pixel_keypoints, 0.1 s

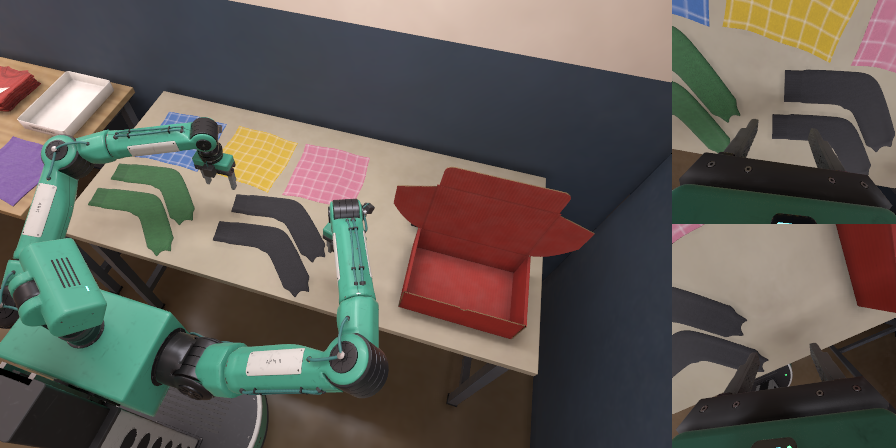R 21 90 1181, -1 55 83, 83 47 -30, 74. L -362 -131 1305, -2 55 84, 97 22 -12, 74. Base. Camera 2019, 1 -54 -84

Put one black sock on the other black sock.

R498504529487524528508550527 L382403520403444520378437518 B500500500
